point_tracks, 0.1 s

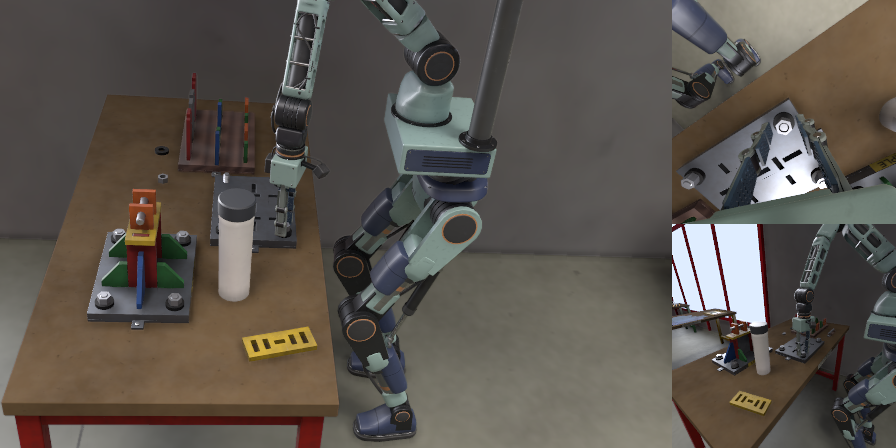R -119 -6 1826, -11 82 57, -22 54 -82, 44. Base. Camera 1839, 10 -82 -56
0: (287.0, 176.1, 1.758)
1: (287.0, 213.1, 1.852)
2: (279.5, 227.8, 1.800)
base: (0.000, 0.000, 0.000)

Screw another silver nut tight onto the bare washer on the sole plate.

0: (287.3, 176.2, 1.758)
1: (287.2, 213.2, 1.852)
2: (279.9, 228.0, 1.800)
